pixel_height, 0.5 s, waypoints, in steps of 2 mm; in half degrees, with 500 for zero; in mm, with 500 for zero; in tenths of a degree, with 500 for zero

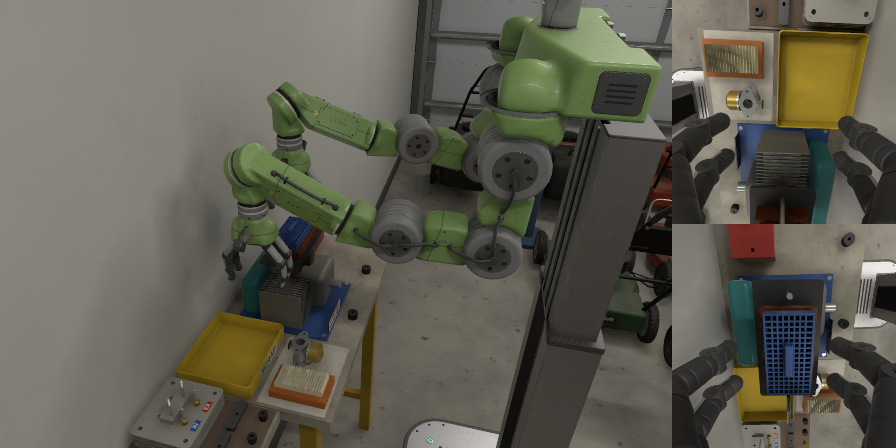R -105 613 1124, 0 100 0, 96 0 -27, 80, tips 18 -48 147, 18 48 147, -18 48 147, -18 -48 147. L -162 662 897, 0 100 0, -97 0 26, 94, tips 18 55 147, 18 -55 147, -18 -55 147, -18 56 147. Base. Camera 1771, 0 51 86, 100 0 0

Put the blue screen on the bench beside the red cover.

R291218564499500500501t500500500i500500500m500500500r500499500 L258273554500500500501t500500500i500499501m500500500r500500500 B500500500
